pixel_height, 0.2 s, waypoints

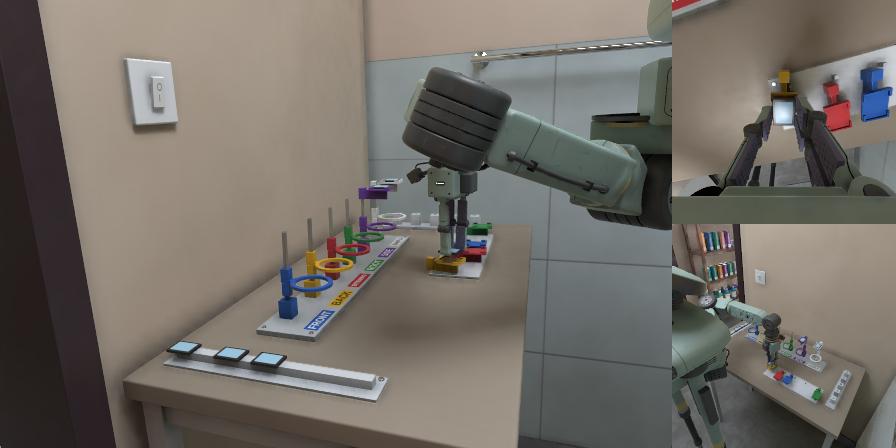R 204 260 914, 0 100 0, 60 0 80, 28. Base. Camera 324, -1 22 97, 100 5 0

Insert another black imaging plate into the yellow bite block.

R449245058500500500497 B500500500
